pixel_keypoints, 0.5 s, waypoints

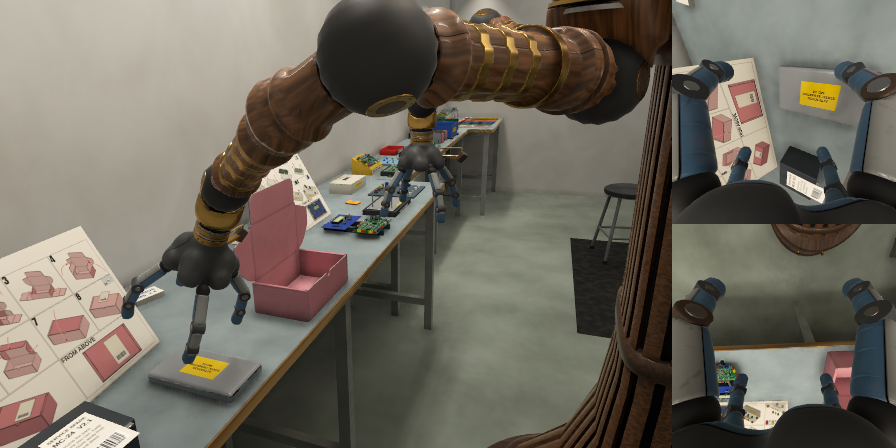R 235 -49 1349, 4 95 31, -95 13 -29, 195, tips 0 -110 179, 110 0 179, 0 110 179, -109 0 179. L -282 168 908, -37 81 45, 88 15 46, 178, tips 0 99 179, 99 0 179, 0 -99 179, -99 0 179. Base. Camera 1362, -4 -95 -31

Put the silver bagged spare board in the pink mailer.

R584409500616465499549479501t500506500i495500500m500495500r507500500 L373606525408678524301672523t500500500i501500500m500500500r500500500 B500500500
